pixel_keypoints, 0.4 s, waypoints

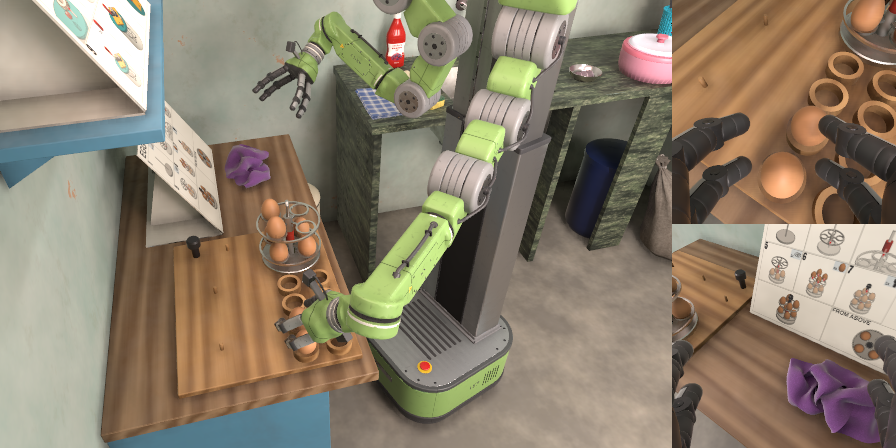R -156 -331 1432, -57 81 -12, -73 -43 53, 126, tips 18 -74 147, 18 74 147, -18 74 147, -18 -74 147. L -66 183 1009, -50 21 84, 71 -45 54, 49, tips 18 32 146, 18 -33 146, -18 -33 146, -18 33 147. Base. Camera 884, -1 -77 -63

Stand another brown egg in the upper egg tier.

R467264500460329500424304500 L495652518478641516451671517t500500500i500501500m500501500r500500500
